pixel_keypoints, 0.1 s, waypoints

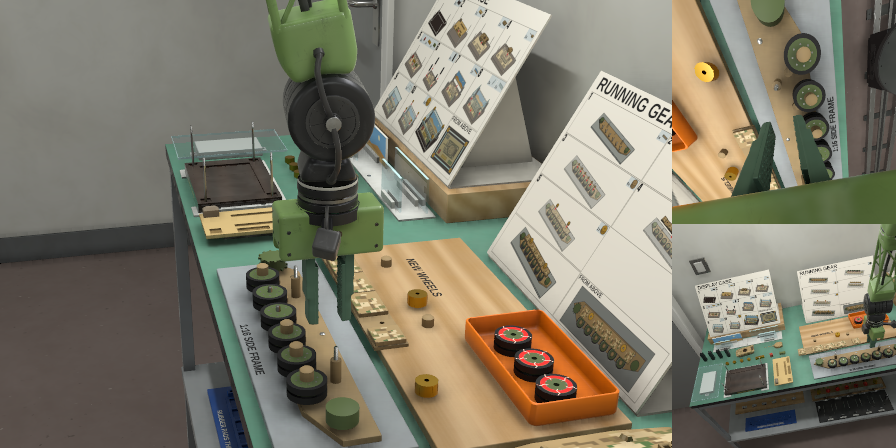R -9 106 1064, 0 92 39, -97 9 -23, 25. Base. Camera 580, 0 -92 -39

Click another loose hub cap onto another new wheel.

R570461562585599559548605560 B500499500
